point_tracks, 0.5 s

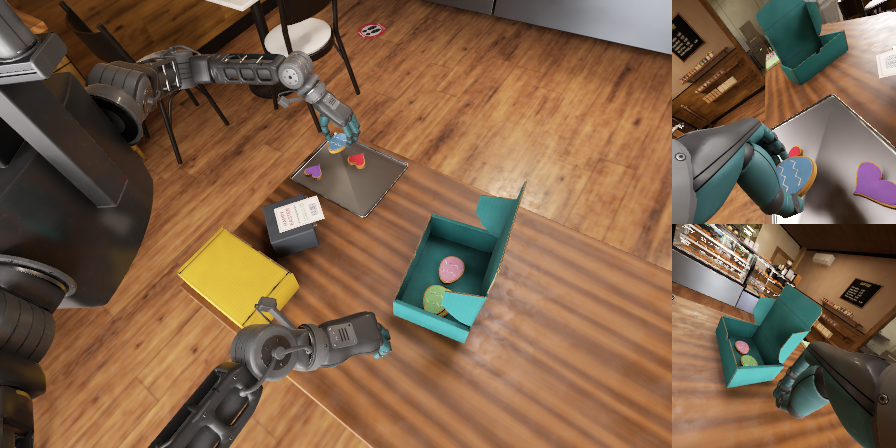R 58 203 679, 34 46 82, 89 -43 -13, 0, tips 14 42 123, 22 51 126, 4 50 125, -12 51 122. L 13 -237 1096, 16 56 82, -87 -32 39, 49, tips 16 -9 124, 21 -73 125, 4 -73 125, -12 -66 122. Base. Camera 839, -14 -56 -82
0: (346.5, 322.6, 0.581)
1: (362.8, 341.6, 0.681)
2: (373.1, 337.2, 0.678)
3: (0.014, 0.042, 0.123)
4: (0.022, 0.051, 0.126)
5: (0.004, 0.050, 0.125)
6: (-0.012, 0.051, 0.122)
10: (332.6, 104.8, 0.998)
11: (329.0, 136.2, 1.110)
12: (350.4, 141.9, 1.083)
13: (0.016, -0.009, 0.124)
14: (0.021, -0.073, 0.125)
15: (0.004, -0.073, 0.125)
16: (-0.012, -0.066, 0.122)
base: (0.000, 0.000, 0.000)

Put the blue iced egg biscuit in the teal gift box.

0: (346.6, 322.9, 0.580)
1: (362.8, 341.8, 0.681)
2: (373.2, 337.3, 0.678)
3: (0.015, 0.043, 0.123)
4: (0.022, 0.049, 0.125)
5: (0.005, 0.049, 0.124)
10: (356.9, 119.2, 0.916)
11: (352.9, 152.6, 1.024)
12: (371.6, 157.6, 1.003)
13: (0.016, -0.018, 0.124)
14: (0.021, -0.069, 0.125)
15: (0.004, -0.069, 0.124)
